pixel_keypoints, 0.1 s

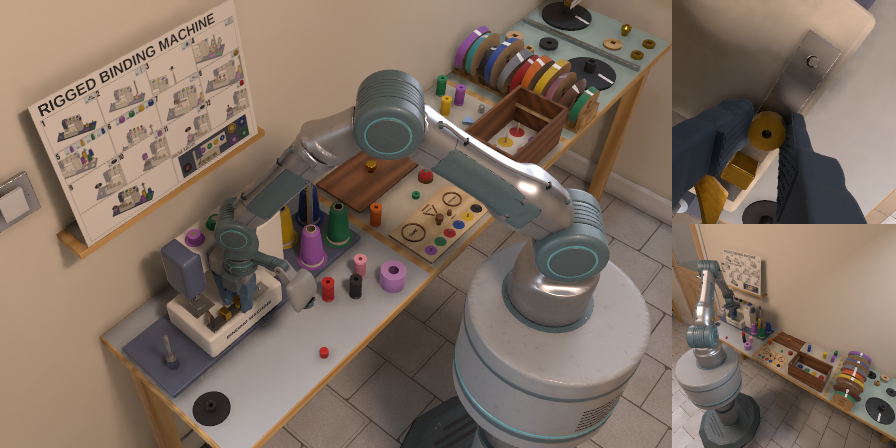R -189 164 1532, -4 66 75, 90 34 -26, 24. Base. Camera 1341, 0 -68 -74

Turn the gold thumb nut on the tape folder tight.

R405563500402613499416621501 B500500500
